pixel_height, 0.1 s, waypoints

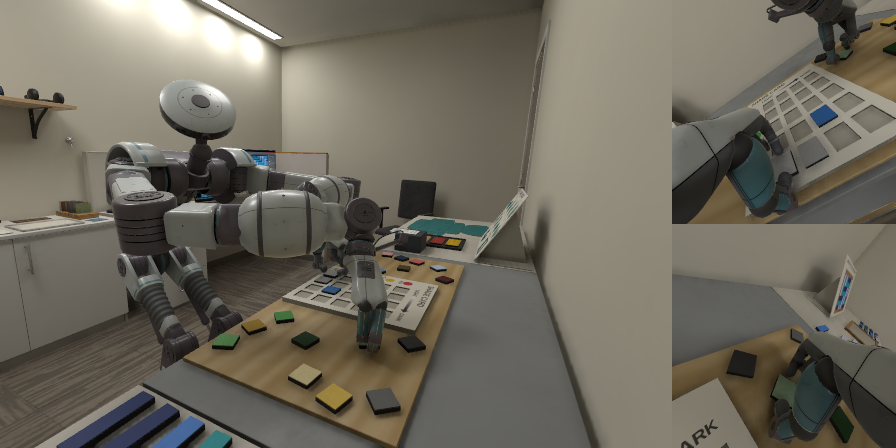R 75 352 593, -1 100 0, -2 0 -100, 26, tips 24 26 133, 25 91 135, 8 54 93. L -1 341 949, 0 100 0, -90 0 43, 19, tips 25 -30 134, 26 -84 136, 9 -56 79. Base. Camera 368, 1 19 98, 100 -3 0

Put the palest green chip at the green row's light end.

R368341013500501500501t500500500i500500500m500500499 L332274023500500500485t500495498i501506498m500500500 B500500500
